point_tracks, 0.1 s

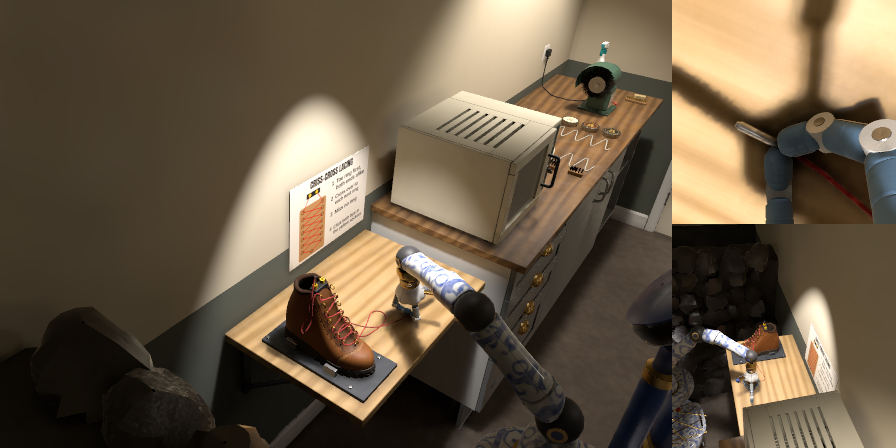R 236 284 1860, 11 74 66, -71 53 -47, 65, tips 0 -106 131, 8 0 131, -8 1 131. Base. Camera 2038, 5 -84 -54
0: (409.1, 288.1, 1.780)
1: (419.1, 305.6, 1.879)
2: (401.3, 321.9, 1.840)
3: (0.000, -0.106, 0.131)
4: (0.008, 0.000, 0.131)
5: (-0.008, 0.001, 0.131)
base: (0.000, 0.000, 0.000)

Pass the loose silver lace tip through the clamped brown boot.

0: (409.1, 288.1, 1.780)
1: (417.7, 306.9, 1.876)
2: (402.8, 320.6, 1.843)
3: (0.000, -0.110, 0.128)
4: (0.001, 0.000, 0.127)
5: (-0.002, 0.001, 0.128)
